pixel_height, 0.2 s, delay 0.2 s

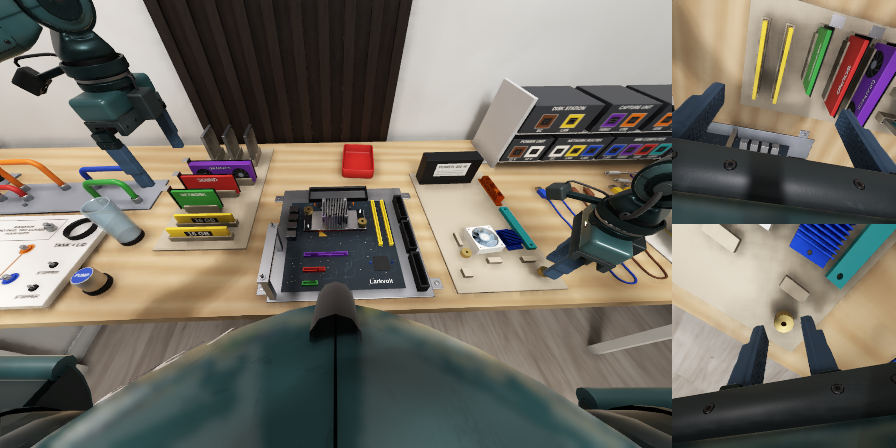R 426 385 220, 0 100 0, 62 0 79, 34. L -318 236 354, 0 100 0, -3 0 100, 110. Base. Head 0 50. Camera 428, 0 77 64, 100 0 0

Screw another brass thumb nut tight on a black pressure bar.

R546269021501500500500 L161158191 B500500500
